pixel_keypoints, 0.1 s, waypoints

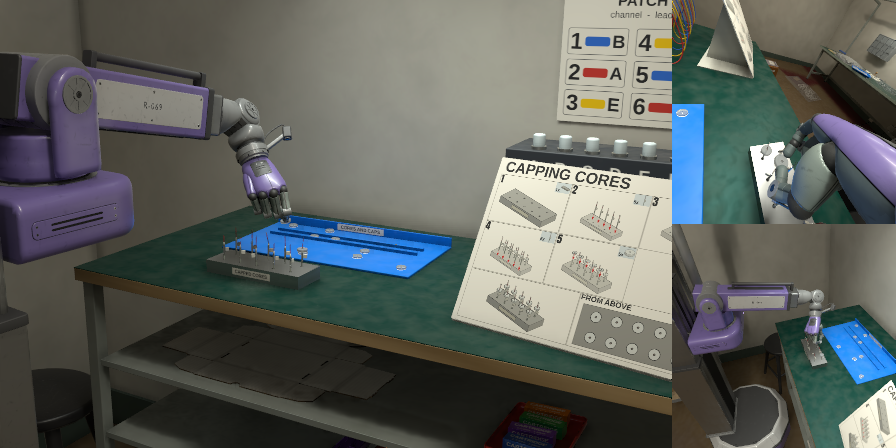R -103 -2 1674, 22 91 35, 30 28 -91, 0, tips 18 33 104, 19 61 104, 7 32 70, -8 29 64, -17 31 57. Base. Camera 1341, 0 -97 -26

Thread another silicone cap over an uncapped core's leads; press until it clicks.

R429416499442500497444504493t500503498i501495497m500500500r500500499l502499502 B500500500
